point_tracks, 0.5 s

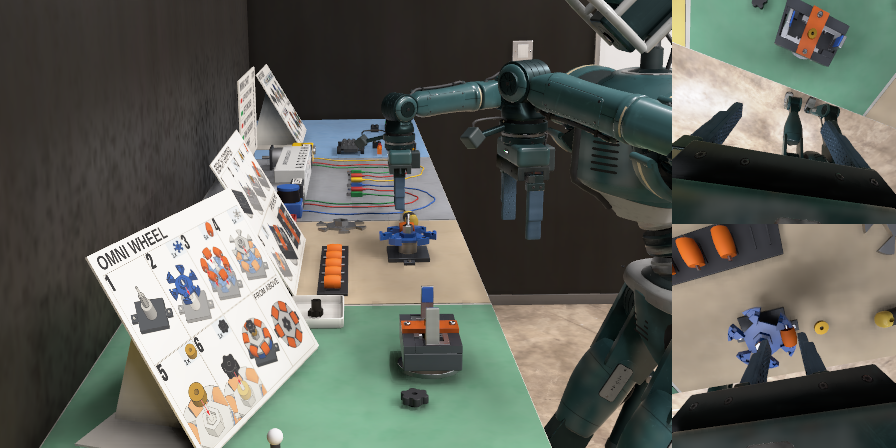R 140 -49 2158, 2 97 25, 2 -25 97, 38. L 277 -4 1468, 2 97 25, -12 -25 96, 110. Base. Camera 1454, -2 -97 -25
0: (398.2, 147.2, 2.129)
1: (399.0, 203.9, 2.130)
2: (397.7, 198.0, 2.187)
10: (521.8, 141.0, 1.439)
11: (506.7, 210.0, 1.531)
12: (533.0, 231.0, 1.406)
base: (0.000, 0.000, 0.000)

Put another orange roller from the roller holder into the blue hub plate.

0: (344.1, 165.0, 2.089)
1: (342.3, 223.2, 2.087)
2: (342.6, 215.7, 2.151)
10: (521.3, 141.2, 1.439)
11: (506.3, 210.2, 1.531)
12: (532.6, 231.3, 1.406)
